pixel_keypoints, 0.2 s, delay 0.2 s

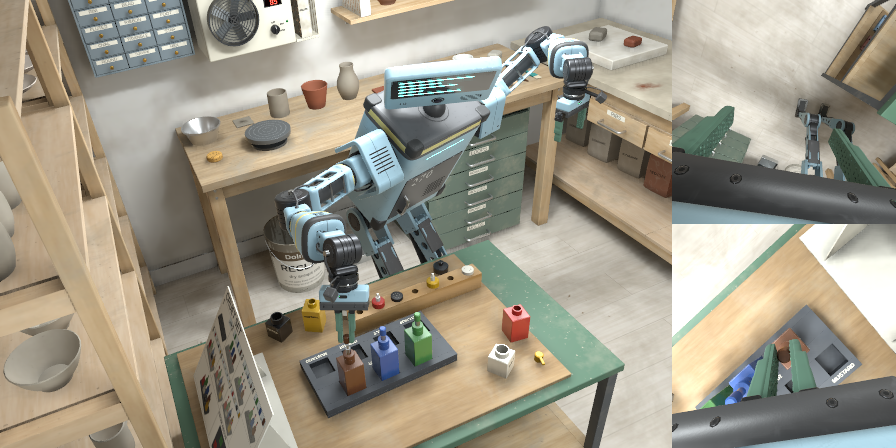R 24 263 1402, 5 98 21, -99 2 14, 15. L 756 -301 1945, 10 81 58, -78 43 -46, 110. Base. Camera 1238, -10 -81 -58

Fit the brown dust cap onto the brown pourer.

R507595502514668503505668501 L735309500 B500500500
